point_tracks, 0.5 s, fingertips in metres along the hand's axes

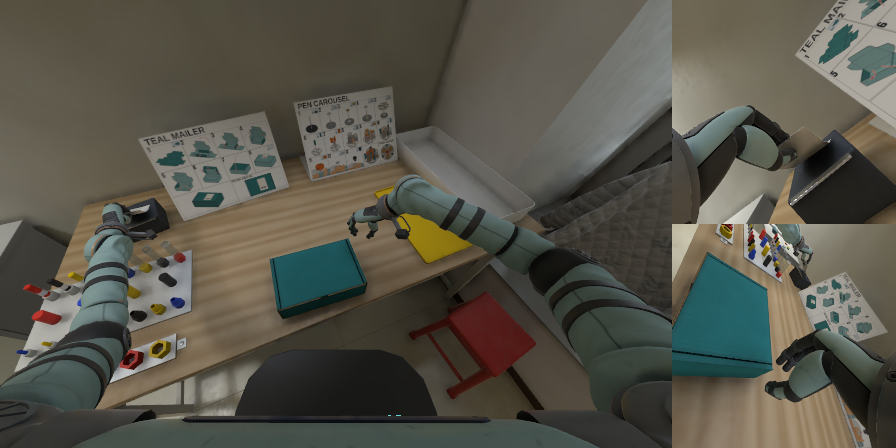R 75 28 646, 0 62 78, -95 -26 20, 26, tips 13 20 104, 18 58 105, 3 58 105. L -662 -32 710, -39 -3 92, 39 90 19, 0, tips 13 -33 103, 17 -42 105, 3 -45 104. Base. Head 0 49. Camera 665, 0 -62 -78
0: (365.5, 204.3, 0.552)
1: (368.7, 235.0, 0.641)
2: (353.2, 230.7, 0.650)
3 thumb: (0.013, 0.020, 0.104)
4 index: (0.018, 0.058, 0.105)
5 middle: (0.003, 0.058, 0.105)
10: (105.2, 212.1, 0.600)
11: (128.1, 215.7, 0.712)
12: (124.5, 210.0, 0.708)
13 thumb: (0.013, -0.033, 0.103)
14 index: (0.017, -0.042, 0.105)
15 middle: (0.003, -0.045, 0.104)
base: (0.000, 0.000, 0.000)
head: (0.001, 0.860)

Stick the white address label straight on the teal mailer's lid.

0: (365.7, 204.3, 0.551)
1: (368.8, 235.0, 0.641)
2: (353.2, 230.8, 0.650)
3 thumb: (0.013, 0.019, 0.104)
10: (84.3, 204.0, 0.533)
11: (108.3, 201.9, 0.641)
12: (103.5, 195.5, 0.634)
13 thumb: (0.014, -0.046, 0.099)
14 index: (0.017, -0.033, 0.101)
15 middle: (0.004, -0.039, 0.102)
